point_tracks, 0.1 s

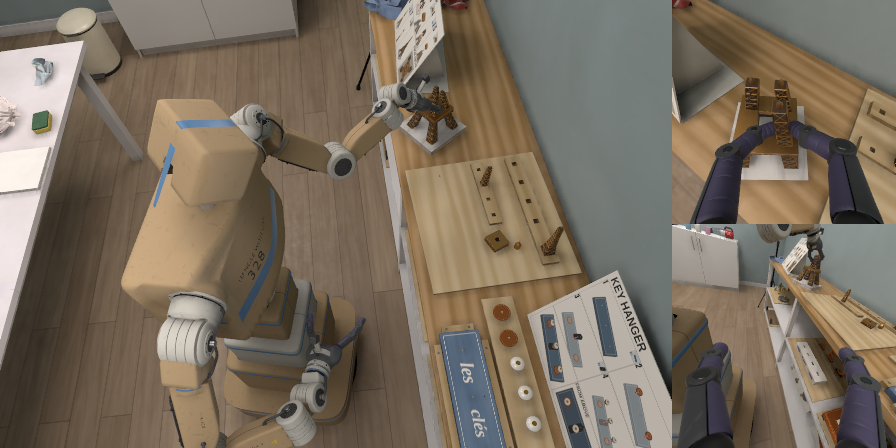R -1 258 1312, 27 -63 73, 94 2 -33, 126, tips 0 -74 146, 0 74 147. L 327 -393 1622, 67 -5 74, 64 56 -53, 10, tips 0 13 145, 0 -14 146. Base. Camera 1381, -9 -50 -86
0: (321.8, 356.1, 1.225)
1: (309.5, 316.8, 1.337)
2: (360.7, 321.3, 1.288)
3: (0.000, -0.074, 0.146)
4: (0.000, 0.074, 0.147)
10: (413.9, 99.8, 1.532)
11: (437.0, 106.7, 1.614)
12: (430.2, 102.9, 1.630)
13: (0.000, 0.013, 0.145)
14: (0.000, -0.014, 0.146)
base: (0.000, 0.000, 0.000)

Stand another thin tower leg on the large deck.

0: (321.8, 356.0, 1.225)
1: (309.5, 316.7, 1.337)
2: (360.7, 321.2, 1.288)
10: (413.9, 101.2, 1.537)
11: (435.8, 107.4, 1.621)
12: (431.3, 104.8, 1.632)
13: (0.000, -0.011, 0.132)
14: (0.000, 0.020, 0.125)
